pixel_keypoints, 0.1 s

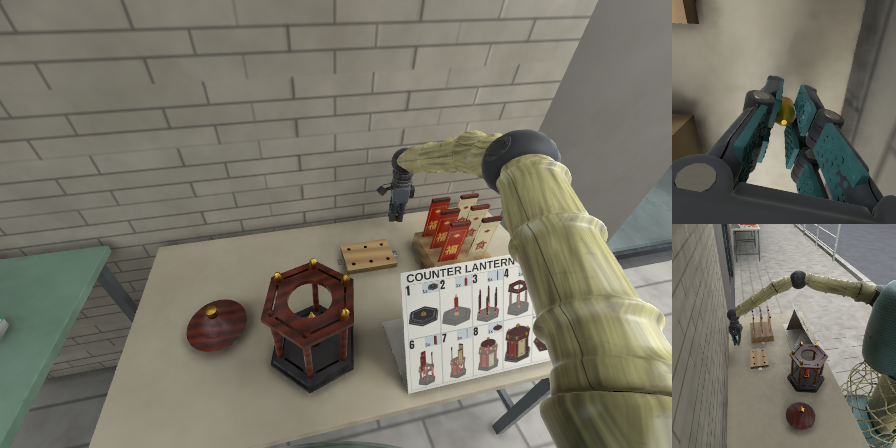R 227 -32 1123, 0 76 65, 5 -65 76, 14. Base. Head -3 40. Camera 759, 0 -76 -65

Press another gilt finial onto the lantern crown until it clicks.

R561440461557483468556478460 B500500500
